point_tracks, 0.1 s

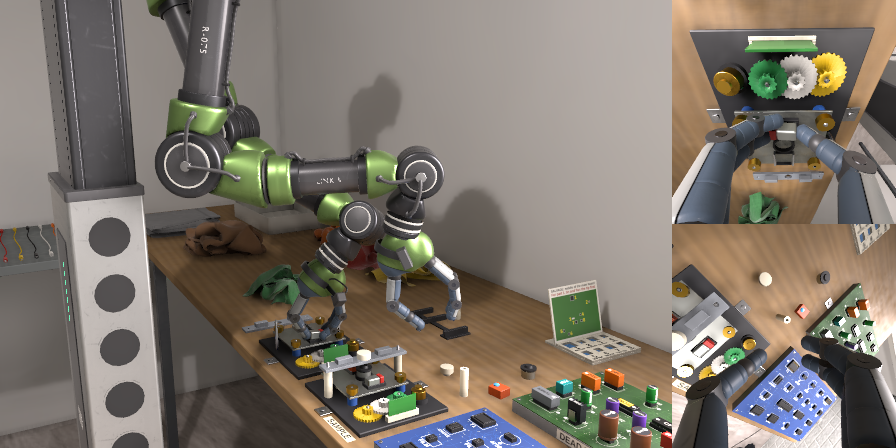R 157 146 1070, 42 89 19, 90 -39 -18, 37, tips 0 -28 145, 12 27 146, -12 26 146. L -37 206 1280, -10 90 42, -93 7 -36, 19, tips 0 21 144, 12 -9 144, -12 -21 147. Base. Camera 1330, -2 -97 -22
0: (402.3, 248.4, 1.047)
1: (416.2, 320.5, 1.075)
2: (449.1, 307.4, 1.065)
3: (0.000, -0.028, 0.145)
4: (0.012, 0.027, 0.146)
5: (-0.012, 0.026, 0.146)
10: (321.2, 275.7, 1.230)
11: (306.1, 331.3, 1.273)
12: (325.3, 328.7, 1.288)
13: (0.000, 0.021, 0.144)
14: (0.012, -0.009, 0.144)
15: (-0.012, -0.021, 0.147)
base: (0.000, 0.000, 0.000)

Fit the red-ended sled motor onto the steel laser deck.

0: (402.4, 248.4, 1.047)
1: (416.3, 320.4, 1.075)
2: (449.0, 307.3, 1.065)
4: (0.012, 0.027, 0.147)
5: (-0.012, 0.027, 0.146)
10: (320.9, 276.6, 1.231)
11: (304.6, 332.3, 1.273)
12: (326.1, 329.3, 1.289)
13: (0.000, 0.024, 0.145)
14: (0.012, -0.013, 0.144)
15: (-0.012, -0.024, 0.147)
